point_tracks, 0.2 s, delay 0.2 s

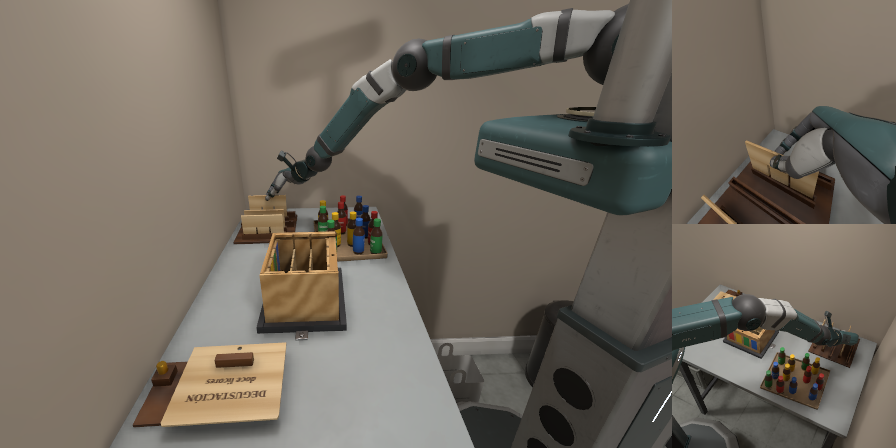R -220 -92 1044, -66 73 18, -21 -41 89, 0, tips 16 38 124, 16 55 126, 6 44 72. Base. Camera 1254, -1 -91 -42
0: (291.1, 167.2, 1.023)
1: (267.8, 196.0, 1.035)
2: (267.7, 194.0, 1.053)
3: (0.016, 0.038, 0.124)
4: (0.016, 0.055, 0.126)
5: (0.006, 0.044, 0.072)
base: (0.000, 0.000, 0.000)

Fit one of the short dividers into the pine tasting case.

0: (289.2, 140.3, 0.987)
1: (265.1, 170.5, 1.000)
2: (265.1, 168.9, 1.018)
3: (0.016, 0.040, 0.123)
4: (0.017, 0.054, 0.125)
5: (0.006, 0.044, 0.071)
